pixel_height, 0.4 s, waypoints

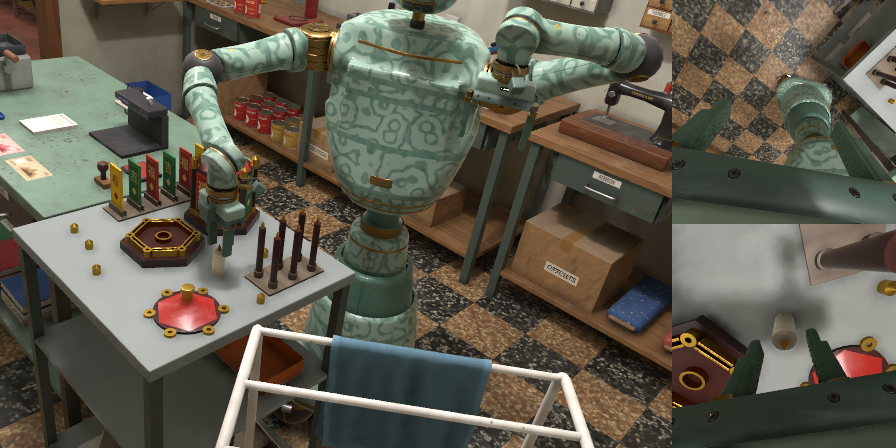R -157 776 1202, 0 100 0, 68 0 -74, 47. L 378 444 1201, 0 100 -1, -95 0 30, 110. Base. Camera 852, 7 50 87, 99 -13 0

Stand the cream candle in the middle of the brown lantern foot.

R218251058500500500500 L491136408 B500500500
